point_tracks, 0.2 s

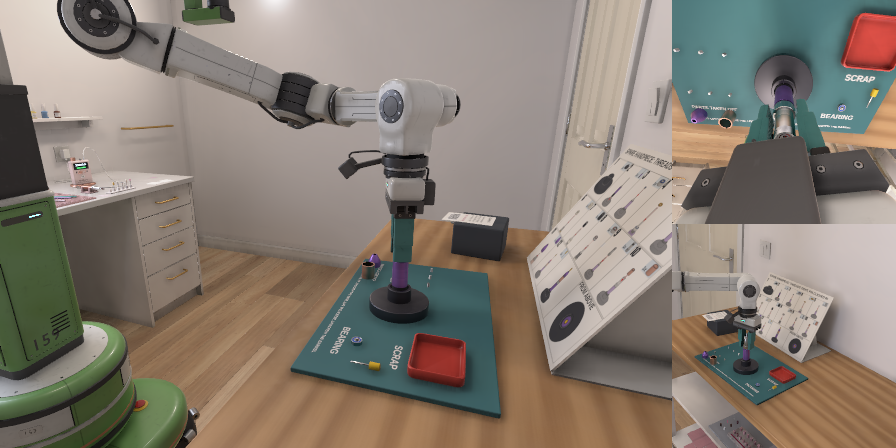R 106 42 629, 1 96 29, -5 29 -95, 31. Base. Camera 340, 0 -96 -29
0: (403.3, 175.6, 0.593)
1: (398.2, 243.4, 0.653)
2: (401.8, 254.5, 0.604)
base: (0.000, 0.000, 0.000)

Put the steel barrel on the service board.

0: (403.3, 175.5, 0.593)
1: (399.3, 246.5, 0.638)
2: (400.7, 250.9, 0.619)
